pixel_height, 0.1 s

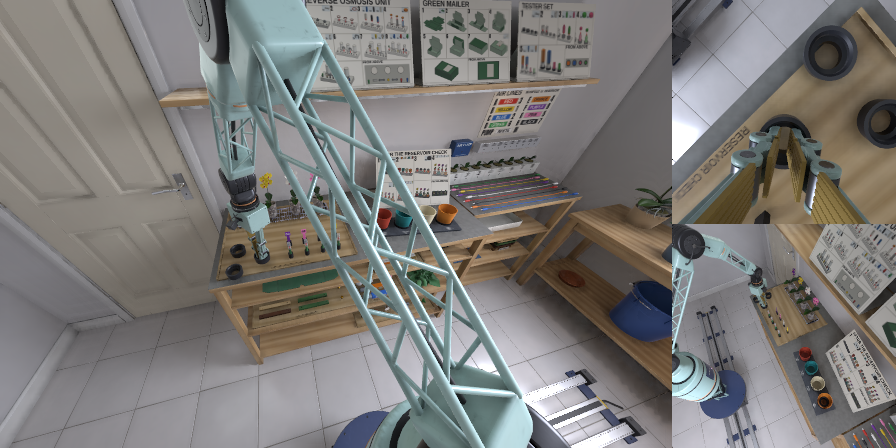R -303 677 615, -1 100 0, -79 0 62, 14. Camera 744, 0 65 76, 100 0 0

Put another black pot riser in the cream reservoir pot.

R260251073500500500501
